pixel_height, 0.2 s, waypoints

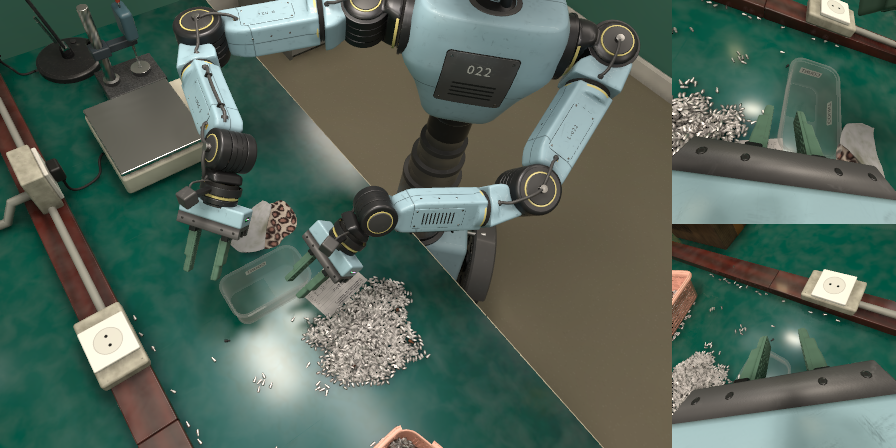R -186 792 400, -23 69 -69, -95 0 31, 40. L -23 874 412, -64 67 -38, -56 -6 83, 30. Camera 957, 5 85 53, 100 -6 0

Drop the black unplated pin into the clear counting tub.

R202267165 L294287072500500500500
